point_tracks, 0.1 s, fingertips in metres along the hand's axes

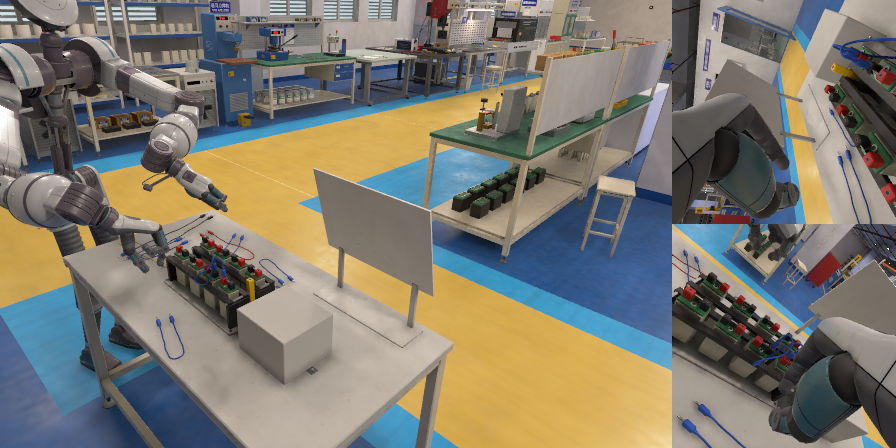R -507 107 1283, 16 91 38, 76 -36 54, 10, tips 21 36 154, 23 79 155, 9 54 92. L -389 -59 1555, 48 55 68, -75 -15 64, 9, tips 22 -37 153, 23 -78 155, 9 -54 93. Base. Camera 920, 3 -90 -44
0: (137.2, 222.3, 1.237)
1: (145.9, 264.2, 1.275)
2: (156.5, 259.8, 1.291)
3 thumb: (0.021, 0.036, 0.154)
4 index: (0.023, 0.079, 0.155)
5 middle: (0.009, 0.054, 0.092)
10: (194.0, 183.4, 1.473)
11: (216.0, 204.8, 1.564)
12: (221.1, 205.9, 1.546)
13 thumb: (0.022, -0.037, 0.153)
14 index: (0.023, -0.078, 0.155)
15 middle: (0.009, -0.054, 0.093)
base: (0.000, 0.000, 0.000)

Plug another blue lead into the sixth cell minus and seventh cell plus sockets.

0: (142.9, 242.3, 1.254)
1: (148.6, 282.4, 1.296)
2: (159.4, 278.6, 1.310)
5 middle: (0.009, 0.054, 0.093)
10: (194.1, 183.6, 1.473)
11: (216.1, 204.9, 1.565)
12: (221.2, 206.1, 1.546)
13 thumb: (0.022, -0.037, 0.154)
14 index: (0.023, -0.079, 0.155)
15 middle: (0.009, -0.055, 0.093)
